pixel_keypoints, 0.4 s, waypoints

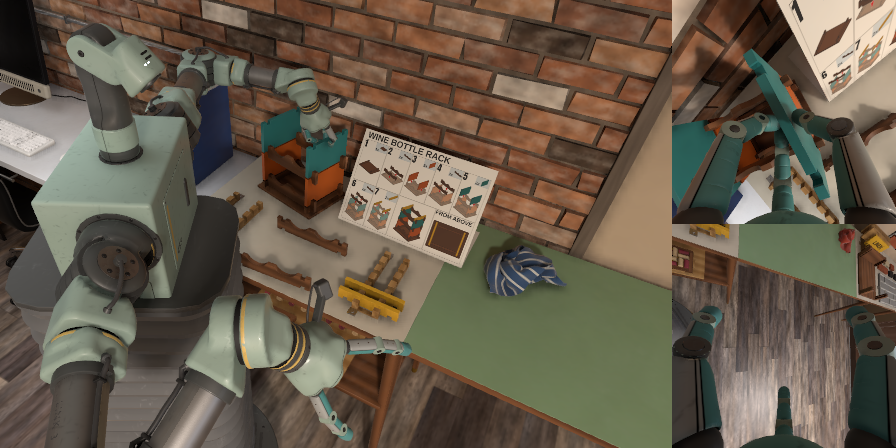R 29 216 714, 55 41 72, 61 40 -69, 142, tips 0 -82 147, 71 41 147, -71 41 147. L -32 -254 1500, 26 49 83, 72 48 -50, 11, tips 0 19 148, 8 -8 144, -8 -7 145. Base. Camera 1020, 6 -76 -64

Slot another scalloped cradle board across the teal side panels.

R470693500 L477335500496381496482369505t500511498i516494502m484493501 B500500500
